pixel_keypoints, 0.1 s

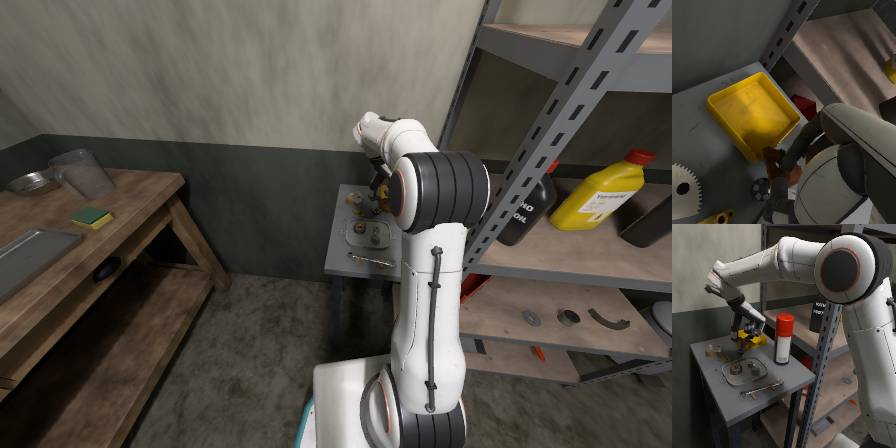R 176 -77 848, -19 75 63, 97 5 24, 3, tips 29 49 155, 26 82 158, 9 64 89, -14 61 79, -31 59 72. Base. Camera 616, 0 -71 -70

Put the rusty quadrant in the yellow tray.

R564419525549461519552461517t501512494i502489494m500500500r500500500l501500500 B500500500
